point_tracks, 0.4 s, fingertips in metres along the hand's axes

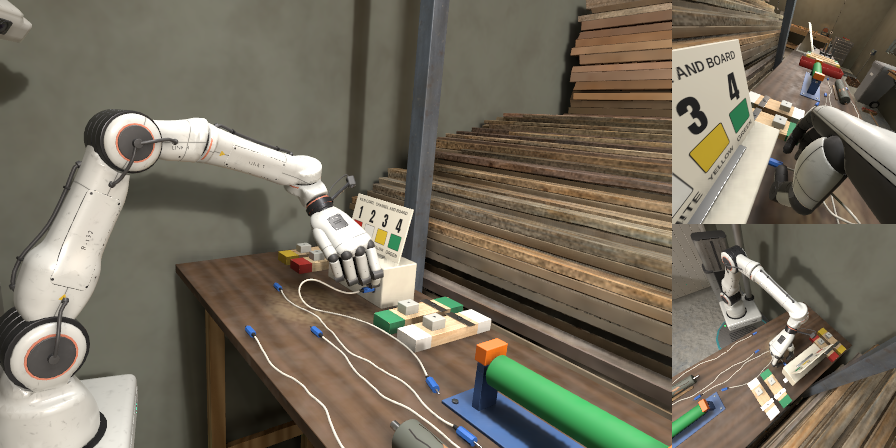R 65 140 1084, 24 90 38, 48 23 -85, 13, tips 25 43 154, 25 91 157, 9 63 103, -14 57 93, -30 56 84. Base. Camera 443, 5 -97 -24
0: (351.5, 237.5, 1.039)
1: (359.5, 281.1, 1.098)
2: (367.0, 285.8, 1.071)
3 thumb: (0.025, 0.043, 0.154)
4 index: (0.025, 0.091, 0.157)
5 middle: (0.009, 0.063, 0.103)
6 ring: (-0.014, 0.057, 0.093)
7 little: (-0.030, 0.056, 0.084)
base: (0.000, 0.000, 0.000)

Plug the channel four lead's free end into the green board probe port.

0: (350.5, 235.8, 1.037)
1: (358.3, 279.6, 1.096)
2: (366.1, 284.5, 1.067)
3 thumb: (0.025, 0.042, 0.154)
5 middle: (0.009, 0.062, 0.106)
6 ring: (-0.014, 0.058, 0.093)
7 little: (-0.030, 0.056, 0.085)
